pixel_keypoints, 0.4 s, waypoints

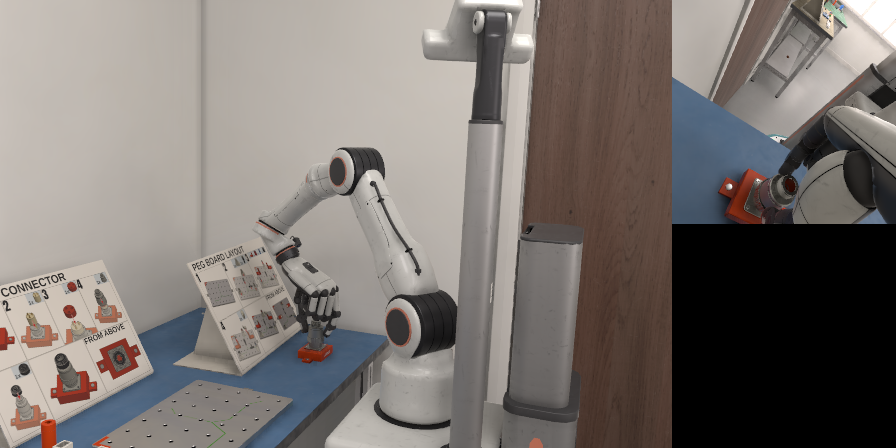R -52 275 1736, -4 99 16, 90 11 -43, 25, tips 21 34 177, 21 98 178, 9 64 89, -14 61 80, -31 59 73. Base. Camera 614, 3 -99 -15

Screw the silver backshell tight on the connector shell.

R481587500473653491486652510t500500500i500500500m500497513r500497509l500498506 B500500500
